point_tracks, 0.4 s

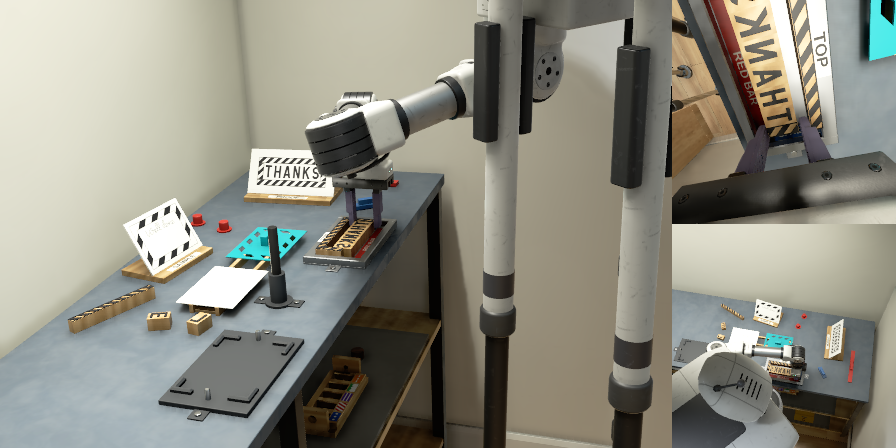R 57 -8 1788, 6 93 37, -94 -7 34, 40. Base. Camera 681, -6 -93 -37
0: (360.9, 160.9, 1.744)
1: (378.7, 220.1, 1.777)
2: (349.9, 218.1, 1.798)
base: (0.000, 0.000, 0.000)

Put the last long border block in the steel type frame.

0: (359.8, 148.4, 1.735)
1: (376.7, 208.1, 1.769)
2: (349.6, 206.3, 1.788)
